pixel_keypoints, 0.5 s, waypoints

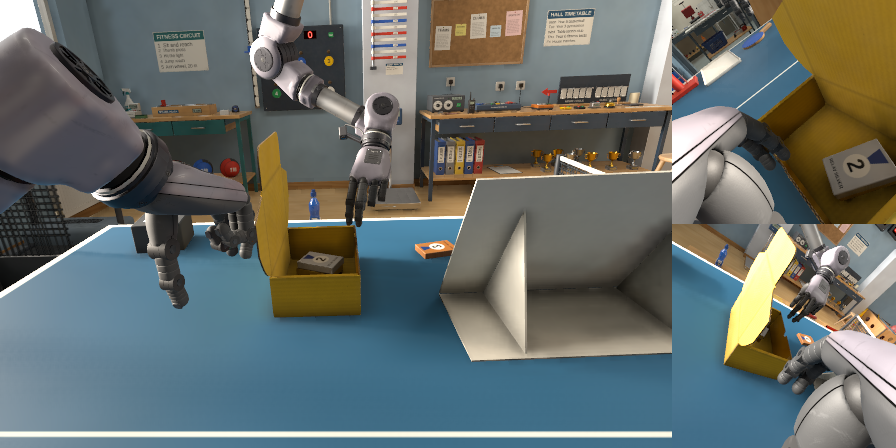R -135 48 431, 10 88 46, 43 -46 78, 78, tips 15 0 124, 25 93 126, 5 94 125, -11 40 66, -27 38 59. L 47 -25 846, -7 93 36, 23 -34 91, 78, tips 15 0 124, 25 -93 125, 5 -93 125, -11 -40 66, -27 -38 60. Base. Camera 401, -4 -94 -35

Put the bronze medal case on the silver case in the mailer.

R345407501344603505402533497t500500500i500500500m500500500r500500500l500500500 L600407577584476568603495566t500500500i500500500r500500500l500500499 B500500500
